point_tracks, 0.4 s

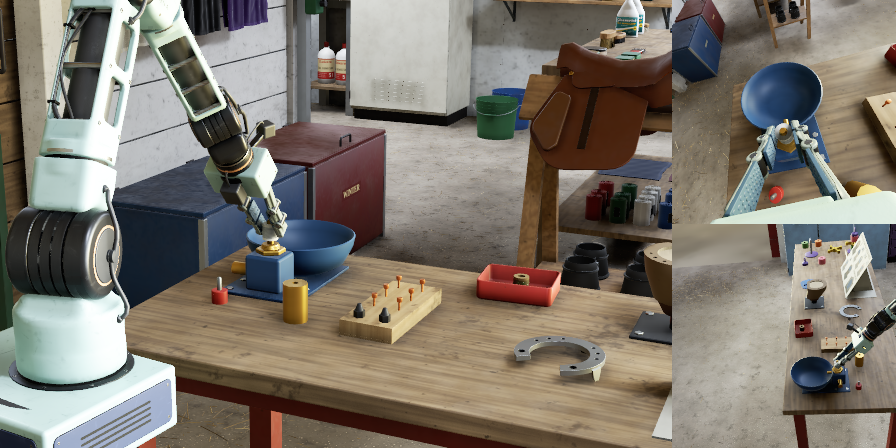R -115 -1 1921, 25 56 79, 92 11 -37, 26. Base. Camera 1470, 1 -96 -27
0: (246.0, 181.6, 1.826)
1: (255.8, 221.2, 1.929)
2: (279.8, 224.2, 1.912)
base: (0.000, 0.000, 0.000)

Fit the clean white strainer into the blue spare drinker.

0: (245.9, 186.7, 1.828)
1: (256.6, 226.1, 1.931)
2: (278.6, 228.9, 1.915)
